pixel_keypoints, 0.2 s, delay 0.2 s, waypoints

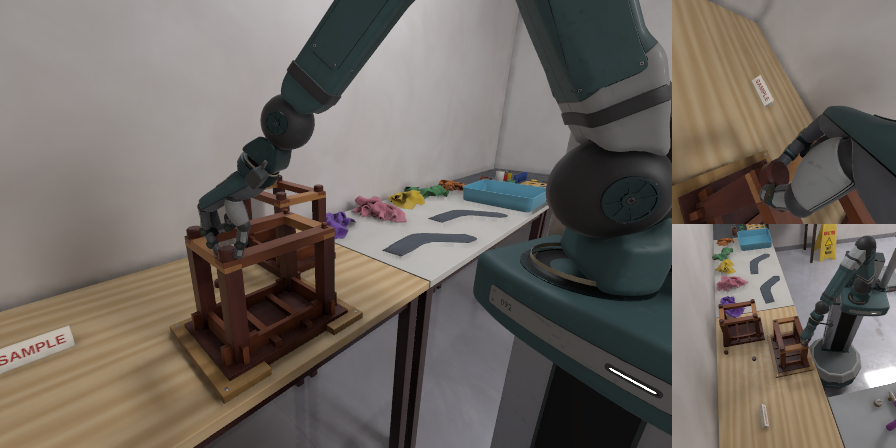R -183 43 547, -1 94 35, -96 -10 26, 13, tips 15 28 124, 15 67 125, 6 45 63. Base. Camera 1267, 0 -94 -33

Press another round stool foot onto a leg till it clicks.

R383429500401536497382532500t500497500i500503500m500500500
